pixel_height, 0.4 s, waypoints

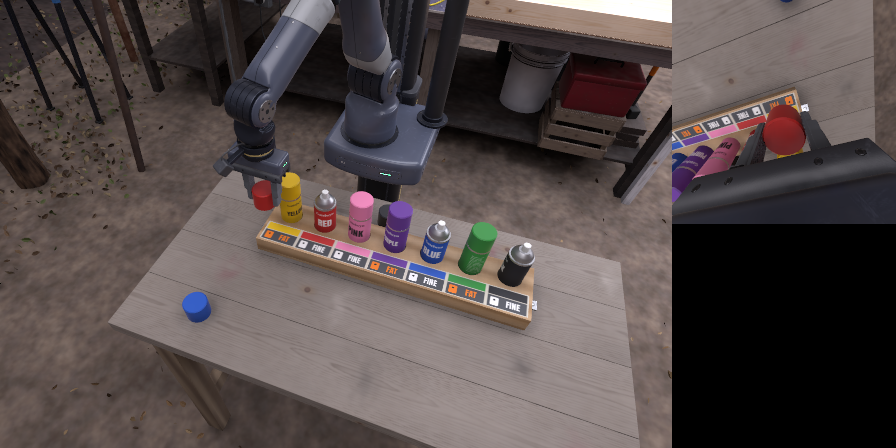R -142 635 633, -1 100 0, -93 -1 36, 48. Base. Camera 820, 1 75 66, 100 -2 0

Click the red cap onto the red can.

R315173215500500499497 B500500500
